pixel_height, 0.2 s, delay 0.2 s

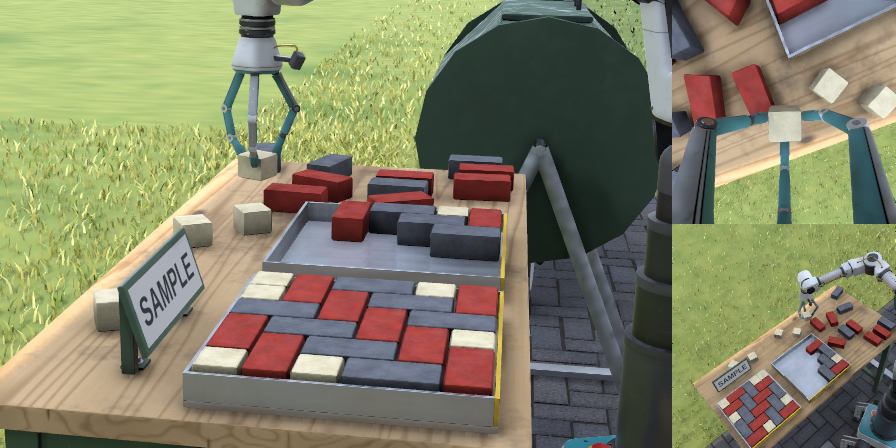R -127 417 1857, 0 100 0, -89 0 -46, 48, tips 0 -31 198, 30 17 199, -22 14 198. Base. Camera 518, 0 28 96, 100 -2 0

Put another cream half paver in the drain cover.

R296158111500473499485t500524493i471474488m521487493
